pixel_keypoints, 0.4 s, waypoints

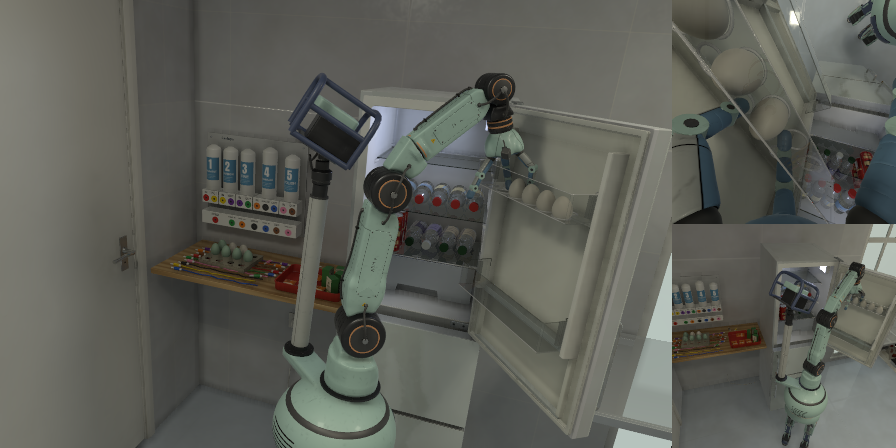R 443 -95 1268, 26 90 34, -70 -6 71, 103, tips 0 -52 146, 97 56 127, -13 8 147. Base. Camera 925, 7 -95 -31

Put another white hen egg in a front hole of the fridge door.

R655333477699386475654400483t500499500i501500499m500501500 B500500500
